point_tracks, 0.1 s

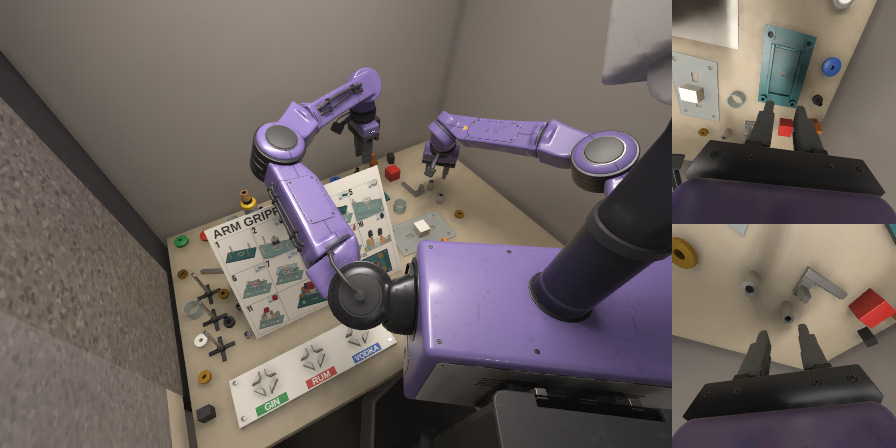R 323 -167 984, 18 38 91, -94 -22 27, 40. L 82 -206 917, 8 64 77, -44 -67 60, 29. Base. Camera 747, -7 -64 -77
0: (440.6, 148.8, 0.874)
1: (445.2, 172.8, 0.975)
2: (426.0, 169.4, 0.992)
10: (361.9, 118.1, 0.825)
11: (358.3, 149.9, 0.931)
12: (366.4, 158.6, 0.902)
base: (0.000, 0.000, 0.000)

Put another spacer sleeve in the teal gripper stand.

0: (436.6, 152.8, 0.886)
1: (441.2, 175.0, 0.989)
2: (422.3, 171.8, 1.004)
10: (362.0, 118.2, 0.825)
11: (358.2, 149.9, 0.932)
12: (366.3, 158.6, 0.902)
